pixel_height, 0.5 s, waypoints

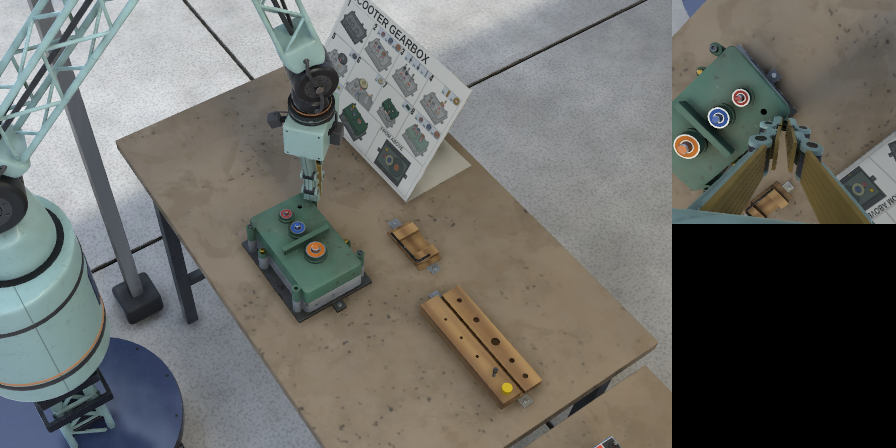R -47 1438 1183, -1 100 1, 26 0 96, 7. Camera 1547, 0 80 60, 100 0 0

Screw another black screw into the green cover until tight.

R311188108499594500493
